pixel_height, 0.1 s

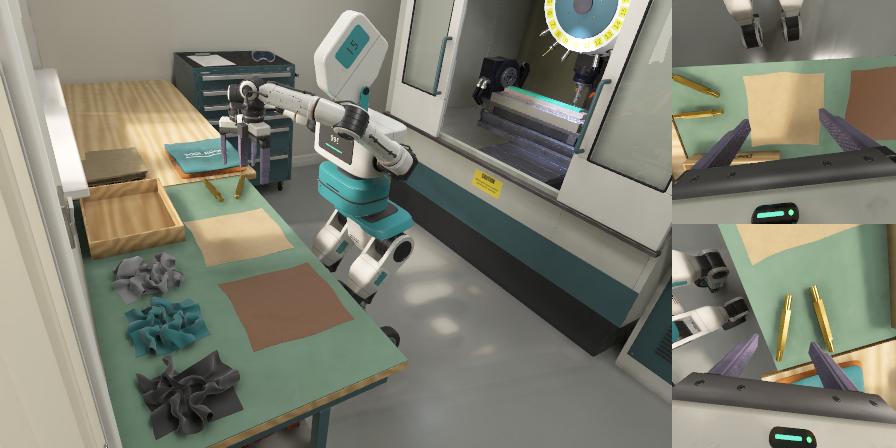R -310 717 1614, 0 100 0, -100 0 -6, 95. L -208 614 1316, 0 100 0, 59 0 -81, 128. Base. Camera 837, 4 51 86, 100 -8 0

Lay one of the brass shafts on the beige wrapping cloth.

R238166099500500500476 L253170224
